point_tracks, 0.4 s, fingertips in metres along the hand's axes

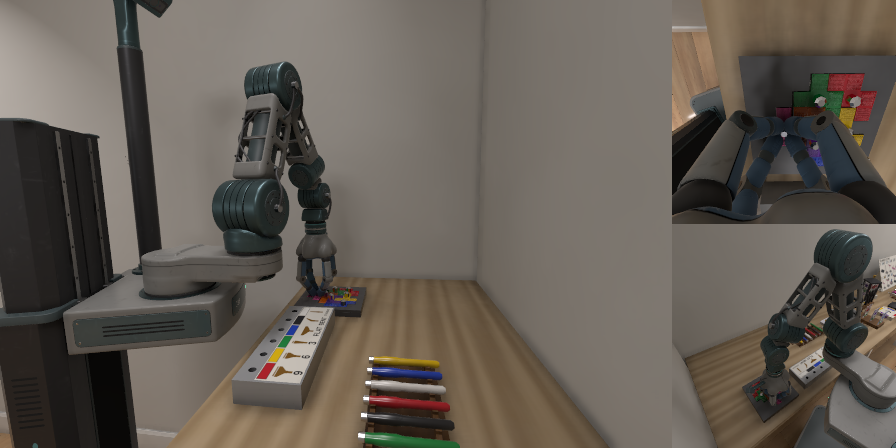R -50 182 919, 3 99 13, 57 9 -82, 9, tips 0 -13 157, 14 0 157, 0 15 157, -15 0 157. Base. Camera 340, -3 -99 -13
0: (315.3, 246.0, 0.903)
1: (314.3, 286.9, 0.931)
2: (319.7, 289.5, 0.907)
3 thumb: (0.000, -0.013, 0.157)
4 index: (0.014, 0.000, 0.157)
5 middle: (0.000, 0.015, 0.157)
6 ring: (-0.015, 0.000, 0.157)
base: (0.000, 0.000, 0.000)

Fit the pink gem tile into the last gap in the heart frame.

0: (315.3, 246.0, 0.903)
1: (311.9, 285.7, 0.941)
2: (322.2, 290.7, 0.897)
3 thumb: (0.000, -0.030, 0.157)
4 index: (0.031, 0.000, 0.158)
5 middle: (0.000, 0.031, 0.157)
6 ring: (-0.031, 0.000, 0.157)
